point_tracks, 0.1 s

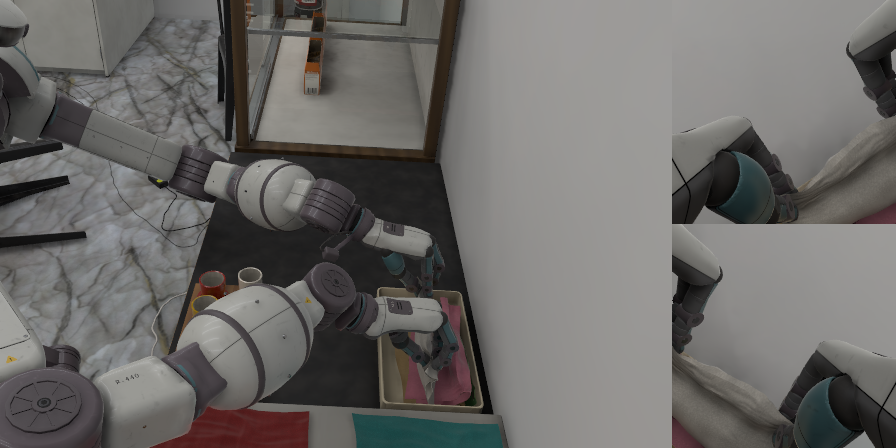R 166 227 1120, 37 74 56, 93 -33 -18, 0, tips 19 45 153, 26 64 154, 6 62 154. L 171 123 1265, 37 78 51, -92 25 29, 0, tips 23 -47 155, 31 -64 155, 6 -60 154. Base. Camera 927, 5 -81 -58
0: (409.9, 307.9, 1.053)
1: (425.7, 356.5, 1.121)
2: (436.8, 353.1, 1.118)
3: (0.019, 0.045, 0.153)
4: (0.026, 0.064, 0.154)
5: (0.006, 0.062, 0.154)
10: (403.5, 239.3, 1.204)
11: (418.1, 287.6, 1.268)
12: (428.0, 285.3, 1.262)
13: (0.023, -0.047, 0.155)
14: (0.031, -0.064, 0.155)
15: (0.006, -0.060, 0.154)
base: (0.000, 0.000, 0.000)

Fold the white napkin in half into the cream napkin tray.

0: (407.7, 312.5, 1.059)
1: (420.5, 361.1, 1.128)
2: (431.6, 358.1, 1.125)
3: (0.024, 0.072, 0.143)
4: (0.029, 0.046, 0.146)
5: (0.007, 0.054, 0.150)
10: (401.4, 243.9, 1.211)
11: (413.4, 292.3, 1.275)
12: (423.3, 290.4, 1.270)
13: (0.025, -0.080, 0.141)
14: (0.028, -0.043, 0.147)
15: (0.007, -0.053, 0.150)
